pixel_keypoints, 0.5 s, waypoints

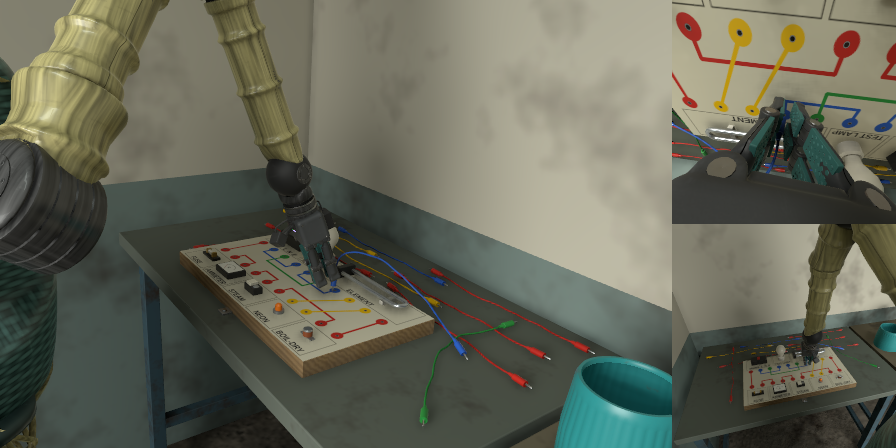R -24 101 1206, 28 85 44, -40 -32 86, 11. Base. Camera 566, 5 -94 -33

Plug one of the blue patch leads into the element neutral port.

R473494503491573505487566500 B500500500
